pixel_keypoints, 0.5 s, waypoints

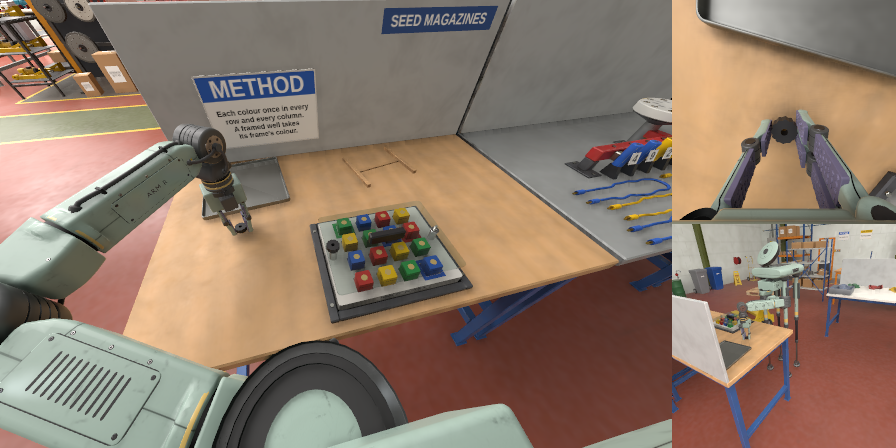R -269 6 627, 0 67 74, 83 -41 37, 30. Base. Camera 498, 0 -68 -74

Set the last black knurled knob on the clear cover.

R411432432418493440429482443 B500500500
